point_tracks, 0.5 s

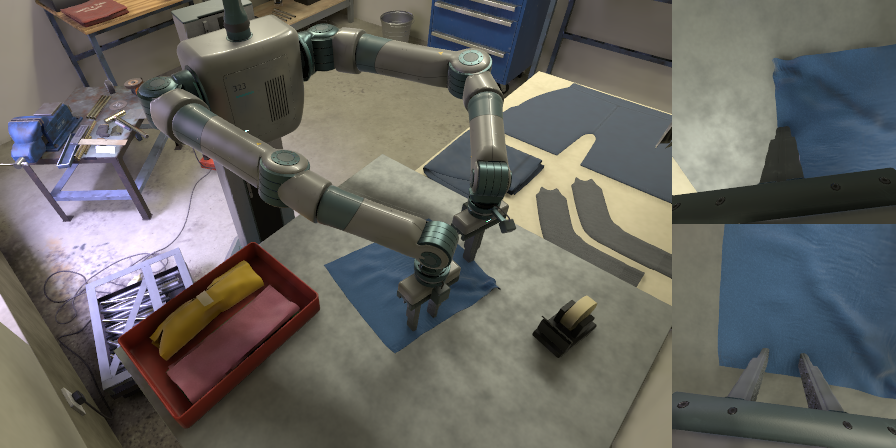R 197 214 980, 5 68 73, 83 -43 34, 49. L 340 81 1093, 5 68 73, -87 40 -30, 0. Base. Camera 887, -5 -68 -73
0: (426.9, 286.7, 0.892)
1: (409.6, 324.3, 0.968)
2: (432.6, 309.0, 0.992)
10: (477.0, 222.7, 1.005)
11: (465.1, 256.3, 1.090)
12: (471.2, 253.0, 1.096)
base: (0.000, 0.000, 0.000)

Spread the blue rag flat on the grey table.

0: (426.4, 283.6, 0.885)
1: (409.2, 322.0, 0.961)
2: (432.4, 306.7, 0.985)
10: (476.7, 214.9, 0.988)
11: (462.4, 250.8, 1.071)
12: (473.2, 245.1, 1.081)
